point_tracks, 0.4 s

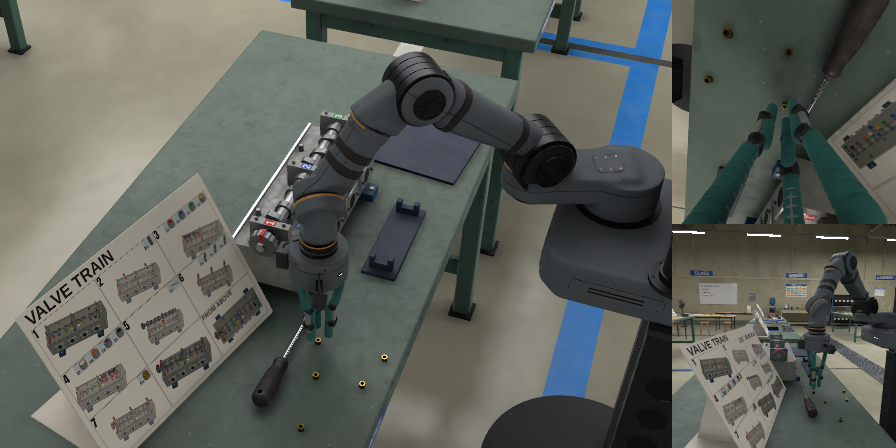R -30 186 1729, -1 75 66, -72 45 -53, 20. Base. Camera 1320, 1 -75 -66
0: (317.8, 279.3, 1.650)
1: (326.2, 321.8, 1.740)
2: (309.7, 333.3, 1.719)
base: (0.000, 0.000, 0.000)

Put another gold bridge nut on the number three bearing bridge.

0: (317.0, 283.7, 1.659)
1: (325.4, 325.8, 1.749)
2: (309.1, 337.3, 1.727)
